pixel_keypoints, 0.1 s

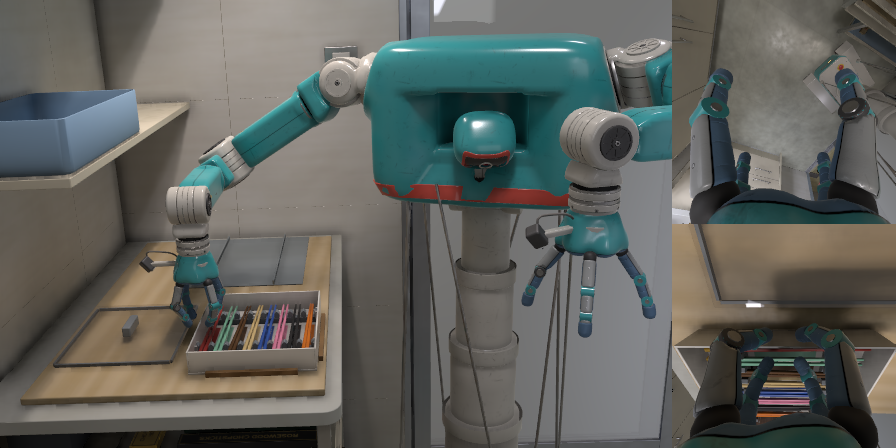R -251 172 1318, 4 96 28, 71 -23 66, 38, tips 0 -26 123, 26 0 123, 0 26 123, -26 0 123. L 320 102 907, 4 95 30, -94 -7 34, 126, tips 0 73 123, 73 0 123, 0 -73 123, -73 0 123. Base. Camera 1387, -4 -96 -29

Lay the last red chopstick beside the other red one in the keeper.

R359550502350650500379633503t500500500i500500500m500500500r500500500 L754483500 B500500500
